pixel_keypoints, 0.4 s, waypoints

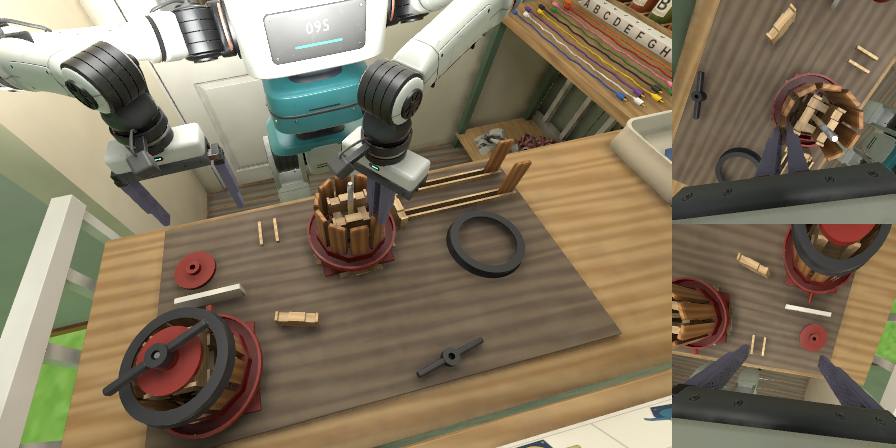R -253 -29 564, 5 54 84, -96 25 -9, 128. L 83 -20 575, 7 53 85, -76 -52 39, 10. Base. Camera 664, -5 -54 -84

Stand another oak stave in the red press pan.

R333408500 L544435542537489531545497538 B500500500
